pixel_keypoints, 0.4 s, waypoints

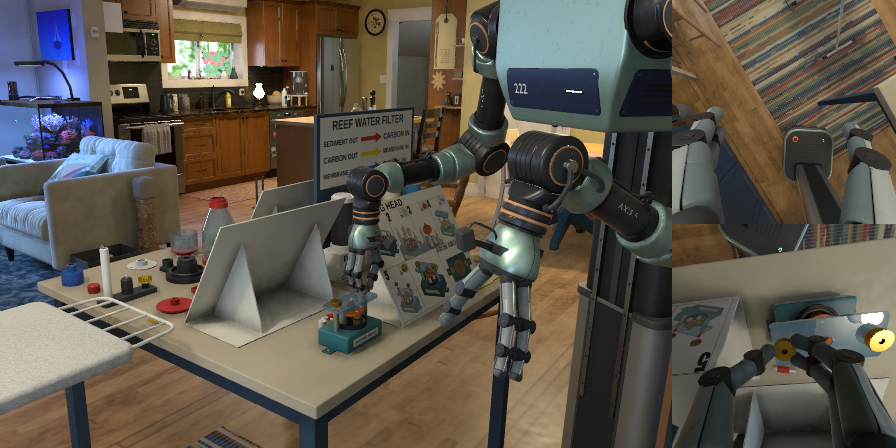R 65 138 1359, -1 97 25, -67 18 -72, 15, tips 0 -18 145, 12 15 146, -12 13 146. L 175 144 749, -33 93 13, -31 -24 92, 126, tips 0 75 145, 12 -74 147, -12 -74 147. Base. Camera 1386, 1 -97 -25

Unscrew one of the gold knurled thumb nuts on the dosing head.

R529513500526587498529591502t500513495i500488496m500489496 L673539499610637499671711499 B499500500
